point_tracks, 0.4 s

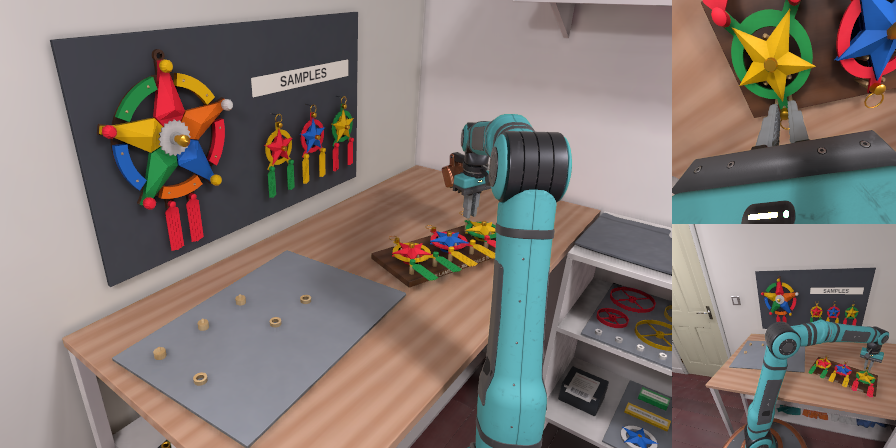R 391 -33 1498, 1 90 44, -87 22 -44, 13. Camera 708, -1 -90 -44
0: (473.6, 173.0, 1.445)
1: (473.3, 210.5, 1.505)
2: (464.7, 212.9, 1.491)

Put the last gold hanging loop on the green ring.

0: (473.9, 176.1, 1.449)
1: (471.8, 214.0, 1.506)
2: (466.4, 215.3, 1.497)
